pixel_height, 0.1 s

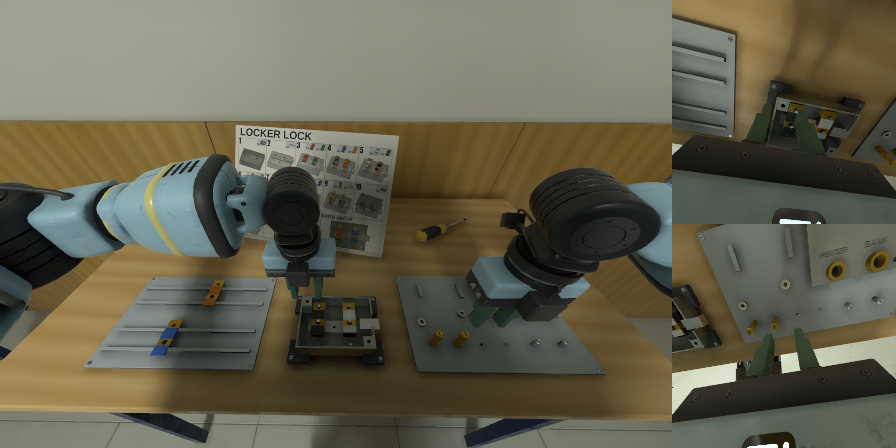R 242 341 175, 0 100 0, 100 0 1, 29. L -56 375 246, 1 100 0, 100 -1 -1, 34. Base. Head 0 40. Camera 445, 0 64 77, 100 0 0

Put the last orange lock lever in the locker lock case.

R488317103500500500500 L279287068500500500500 B500500500
